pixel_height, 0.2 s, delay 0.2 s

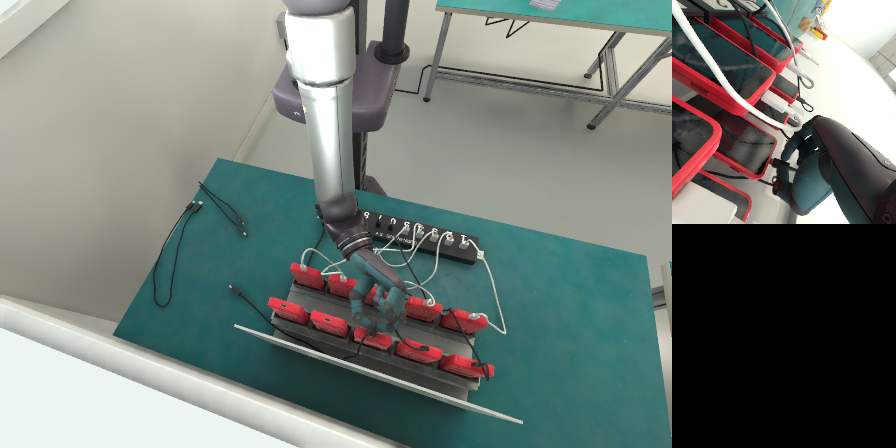R 35 547 71, -23 14 -96, 97 2 -23, 2, tips 17 34 108, 18 55 109, 7 45 62, -10 44 56, -22 41 51. Base. Camera 754, -5 89 45, 100 6 0

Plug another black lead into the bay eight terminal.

R375332211508500511498t502519488i504483488r500500500l500500500 B500500500
